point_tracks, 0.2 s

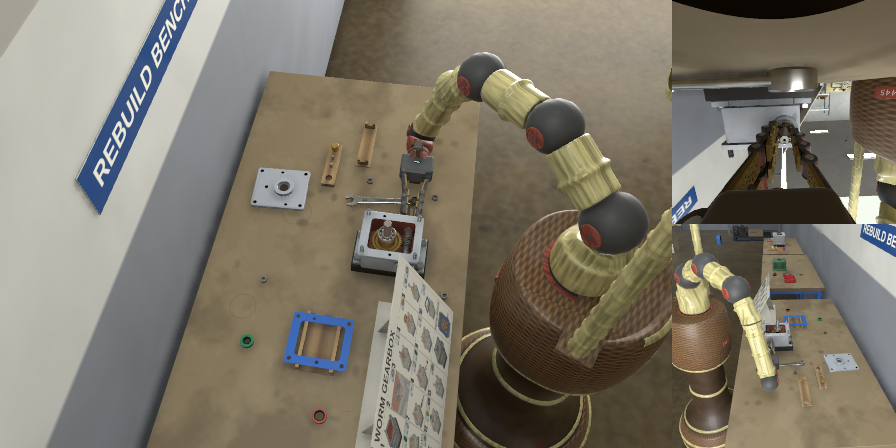R 201 -33 1645, -17 84 -52, 98 13 -12, 20. Base. Camera 1465, -4 -53 -85
0: (414.7, 175.3, 1.708)
1: (402.5, 209.9, 1.648)
2: (417.4, 211.8, 1.643)
base: (0.000, 0.000, 0.000)

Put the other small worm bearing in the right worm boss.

0: (414.3, 177.8, 1.703)
1: (402.1, 212.7, 1.644)
2: (417.0, 214.6, 1.639)
